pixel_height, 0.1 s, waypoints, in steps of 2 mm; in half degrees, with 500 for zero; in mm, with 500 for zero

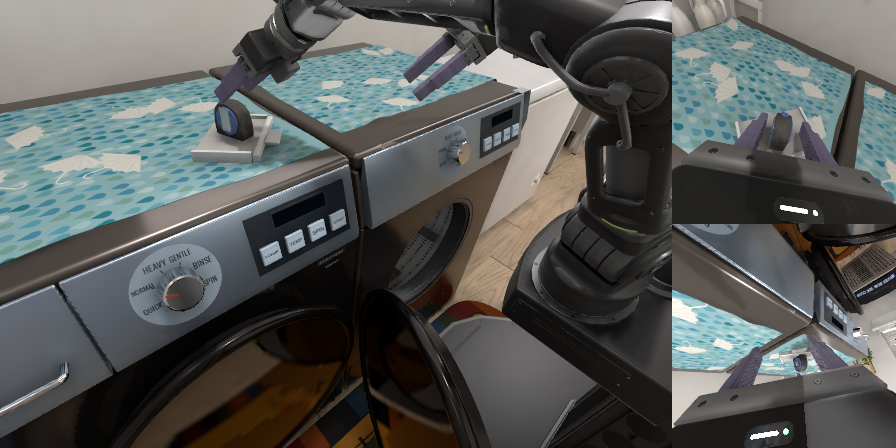R 161 211 680, -71 71 0, 6 6 -100, 78. L -172 211 623, -66 64 39, 51 0 86, 56. Camera 1304, 2 64 77, 100 -3 0

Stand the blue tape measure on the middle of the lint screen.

R415082546500500501500 L243067565499501500500
